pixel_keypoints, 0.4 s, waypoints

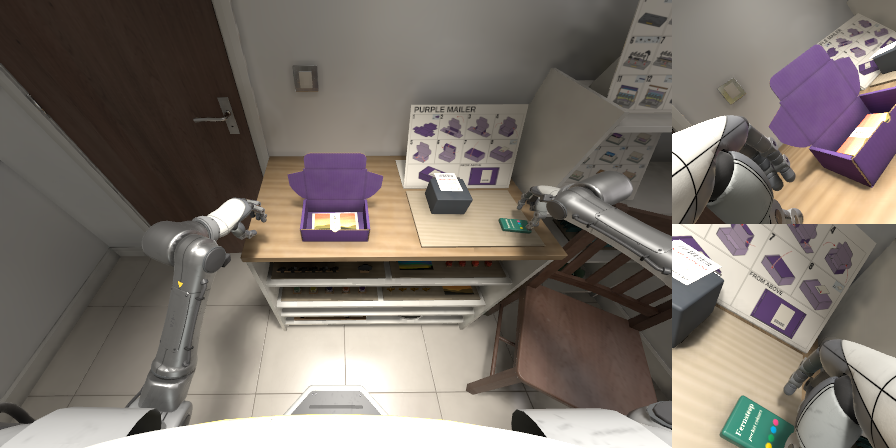R 607 -27 778, 0 64 77, 19 -75 63, 47, tips 11 7 134, 16 94 135, 7 47 80, -11 44 72. L -221 3 673, 17 29 94, -37 90 -21, 27, tips 15 -29 134, 25 -72 135, 7 -72 135, -11 -73 132. Base. Head 0 50. Camera 1472, 0 -64 -77

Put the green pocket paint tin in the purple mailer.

R699461557679509552674488549t500501500i500500500m500500500r500500500 L396479501t500500500i500500500m500500500r500499500 B500500500 E501500
